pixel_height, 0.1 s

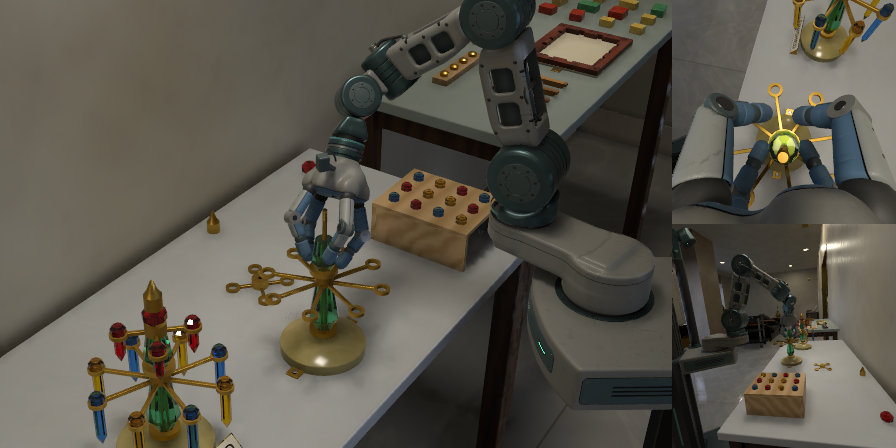R -8 934 1402, -22 79 -57, -46 43 78, 52, tips 0 -32 155, 27 0 154, 0 40 157, -41 0 157. Base. Camera 1142, 1 53 85, 100 -2 0

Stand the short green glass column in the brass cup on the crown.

R319252208500500500523t500484503i521500504m500509500r492500500
